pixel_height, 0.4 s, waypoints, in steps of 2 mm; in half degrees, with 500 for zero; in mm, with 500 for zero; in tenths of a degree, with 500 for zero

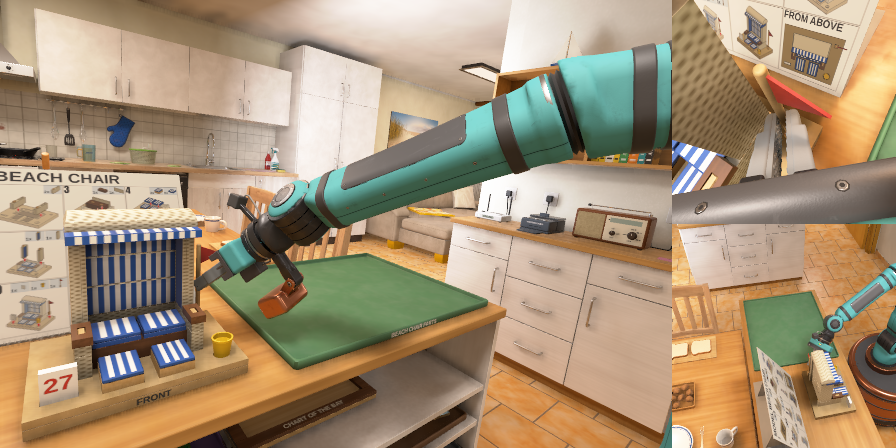R -214 237 608, -75 65 17, 22 0 97, 7. Base. Camera 1136, 2 18 98, 100 -9 0

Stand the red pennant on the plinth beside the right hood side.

R203281449500499499515 B500499500
